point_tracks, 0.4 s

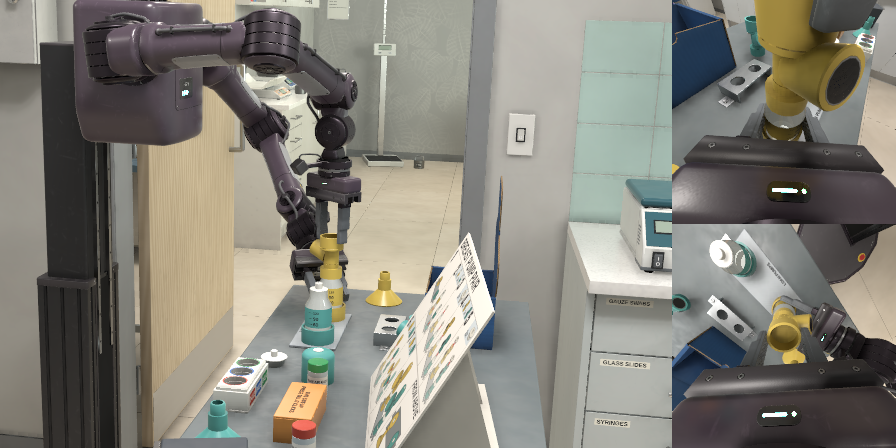R -8 22 1872, -3 98 22, -70 -18 69, 47. L -10 143 1895, 27 62 -73, -95 4 -32, 49. Base. Camera 1471, 3 -98 -22
0: (332.9, 174.4, 1.846)
1: (342.8, 237.2, 1.849)
2: (319.4, 230.9, 1.896)
10: (314.6, 255.5, 1.984)
11: (313.6, 295.2, 1.885)
12: (346.2, 292.9, 1.906)
base: (0.000, 0.000, 0.000)

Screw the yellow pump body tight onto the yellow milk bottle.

0: (332.5, 174.3, 1.846)
1: (341.3, 237.0, 1.848)
2: (320.8, 231.0, 1.895)
10: (314.3, 255.7, 1.983)
11: (315.0, 295.4, 1.885)
12: (344.7, 293.2, 1.906)
